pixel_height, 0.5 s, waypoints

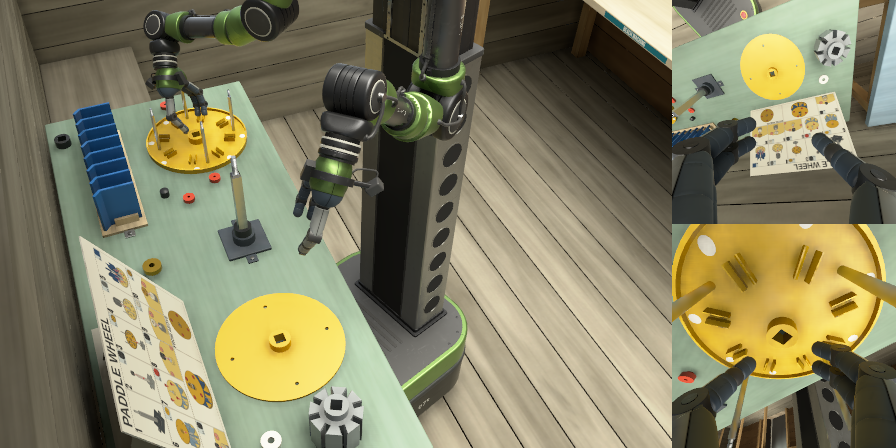R -376 1159 1523, 36 92 -15, 38 0 92, 60, tips 0 -39 145, 12 38 146, -12 38 146. L -53 837 815, -35 94 0, 1 0 -100, 60, tips 0 39 145, 12 -38 147, -12 -38 147. Base. Camera 1230, 0 71 70, 100 1 0

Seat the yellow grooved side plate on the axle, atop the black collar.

R193132027500500500496t500504500i500497500m500497500 L305227393500500500500t500500500i500500500m500500500 B500500500
